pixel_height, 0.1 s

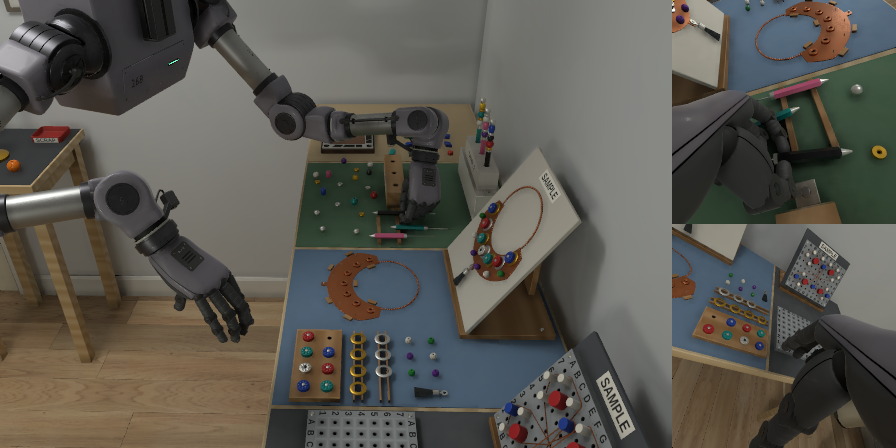R -200 628 701, 0 100 0, 93 0 -38, 96, tips 15 -12 123, 26 105 124, 5 106 125, -16 106 122, -40 102 103. L 146 770 1191, -31 93 18, -15 -24 96, 0, tips 15 -35 108, 22 -56 109, 5 -44 67, -12 -41 59, -27 -39 54. Base. Camera 777, -1 55 83, 100 1 0

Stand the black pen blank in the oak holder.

L402208029497502492500t501497499i500502499m500500500r500500500l500500500 B500500500
